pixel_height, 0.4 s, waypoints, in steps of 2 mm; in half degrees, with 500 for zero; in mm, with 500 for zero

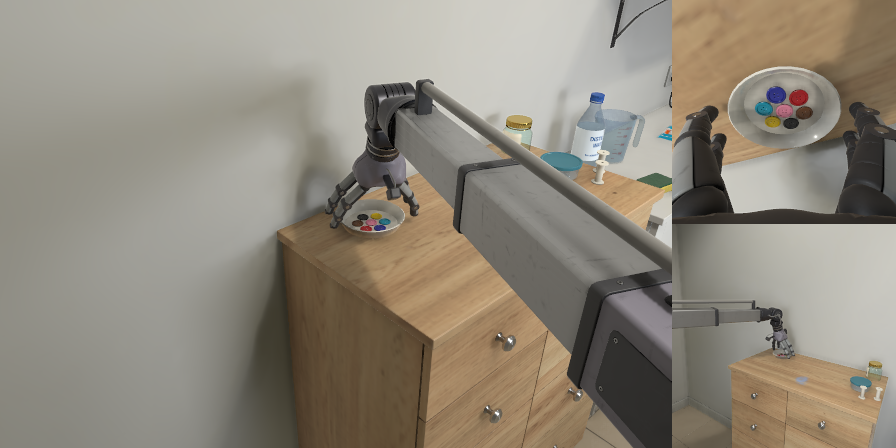R 59 526 944, -9 95 30, -96 -1 -27, 126, tips 18 -80 143, 18 80 143, -18 80 143, -18 -80 143. Camera 1424, -1 51 86, 100 2 0

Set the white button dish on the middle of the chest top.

R371216443t500501501i500500500m500500500r500500500
